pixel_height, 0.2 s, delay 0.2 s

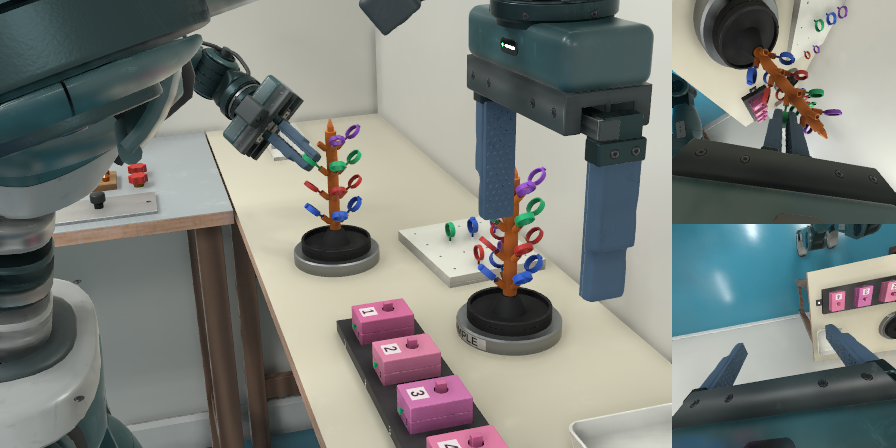R 108 191 452, 0 100 0, -27 0 96, 110. L -57 359 1149, 65 47 -59, 66 -73 15, 7. Base. Camera 515, -2 37 93, 100 5 0

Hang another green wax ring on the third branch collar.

L308158154500500500493 B500500500
